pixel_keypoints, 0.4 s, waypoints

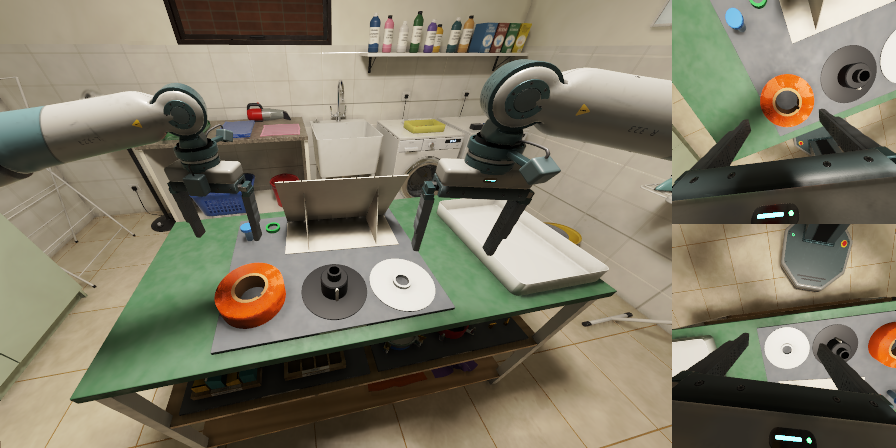R 228 41 445, 0 79 61, -100 -5 7, 128. L -250 19 528, 0 79 61, 100 5 -7, 128. Base. Camera 599, 0 -79 -61

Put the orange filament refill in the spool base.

R639450500654533500577527500 L376442499424513500362508499 B524548447
